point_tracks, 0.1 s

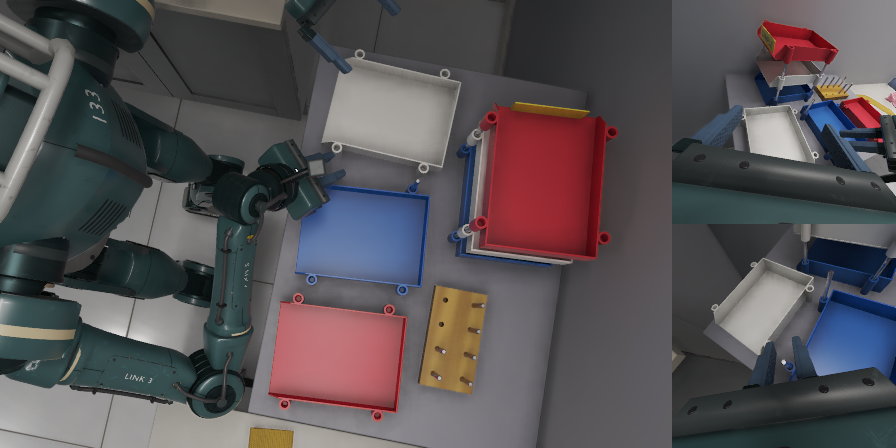R -7 -93 1008, 60 -28 75, 52 85 -10, 24. L 48 -283 935, 70 62 35, -61 78 -14, 110. Base. Camera 1100, 0 -13 -99
0: (282.1, 182.6, 0.918)
1: (323.7, 154.7, 1.010)
2: (337.8, 177.3, 1.006)
10: (309.8, -25.0, 0.893)
11: (340.3, 67.3, 0.926)
12: (392.5, 4.3, 0.944)
base: (0.000, 0.000, 0.000)

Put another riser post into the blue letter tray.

0: (295.1, 190.2, 0.885)
1: (340.0, 164.1, 0.977)
2: (352.5, 188.6, 0.972)
10: (309.9, -24.7, 0.894)
11: (340.4, 67.5, 0.926)
12: (392.6, 4.6, 0.945)
